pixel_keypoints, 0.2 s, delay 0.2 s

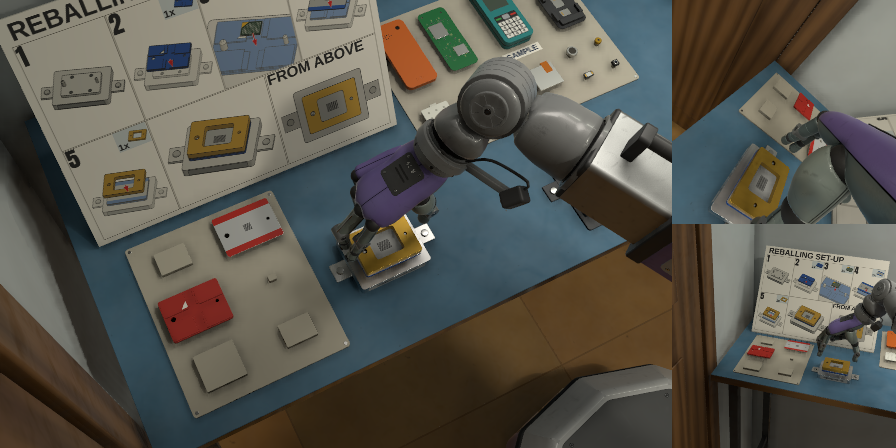R 58 10 948, -3 39 92, -90 38 -20, 86, tips 15 -5 122, 24 96 121, 6 96 123, -8 29 68, -18 30 60. Base. Camera 931, 4 -42 -91

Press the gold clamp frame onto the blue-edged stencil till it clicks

R563414451591461457512513457t500502500i500501500m500501500r499503509l500502510 B500500500
